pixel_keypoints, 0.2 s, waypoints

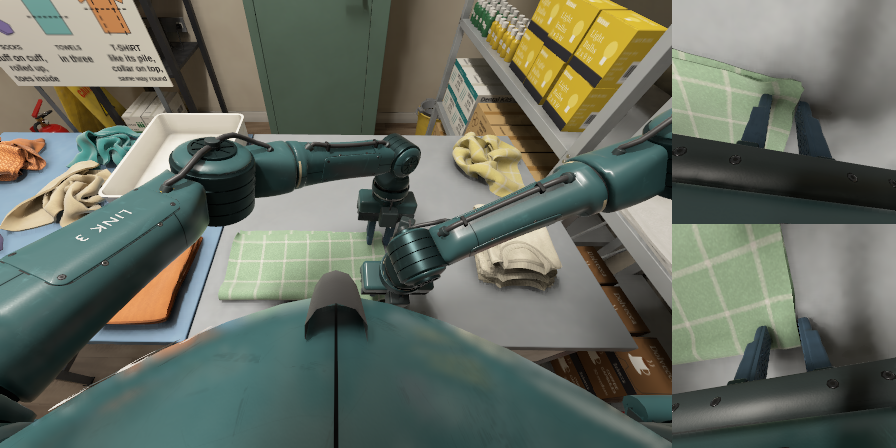R 94 132 542, -5 43 90, 100 1 4, 31. L 95 33 617, -6 73 68, 100 4 4, 27. Base. Head 0 53. Camera 1345, 0 -61 -79

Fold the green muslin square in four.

R561575507536599505556598505 L550458506549522503531521504 B501500500
